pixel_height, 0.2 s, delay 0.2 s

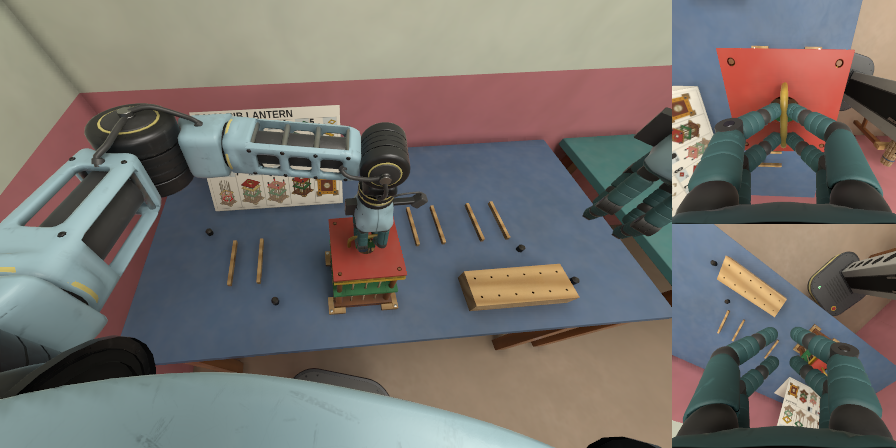R 360 284 201, 0 100 0, -77 0 -64, 12, tips 19 -14 131, 19 14 132, -19 14 131, -19 -14 131. L 63 476 283, -1 100 3, 9 3 -100, 2, tips 19 9 131, 19 -9 131, -19 -10 131, -19 9 131. Base. Camera 720, 0 84 55, 100 0 0

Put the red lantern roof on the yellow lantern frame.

R614213436500500500501t500500500i500500500m500500500r500500500 L366238232500500500498t500491496i500516492m500514493r500486493 B500500500
